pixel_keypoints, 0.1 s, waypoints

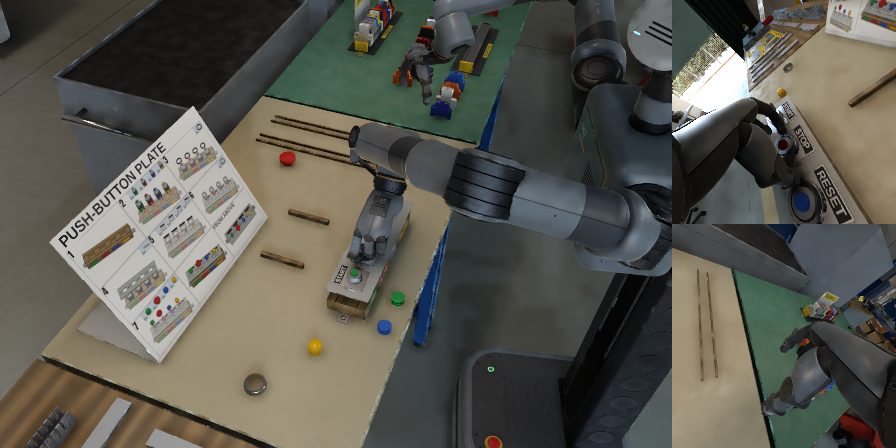R 201 -337 1550, 0 71 71, -42 -64 64, 54, tips 17 -4 124, 28 90 124, 6 44 75, -13 40 67. L 64 57 1252, -1 72 69, 38 -64 67, 21, tips 19 -20 109, 26 -70 110, 6 -45 63, -14 -42 56. Base. Camera 991, 0 -71 -71

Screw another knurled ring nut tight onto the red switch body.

R572266492574340494564320491t500509496i500494493m500500500r500500500 L533473499534527500526551497t499503500i500498500m500501500r500500500
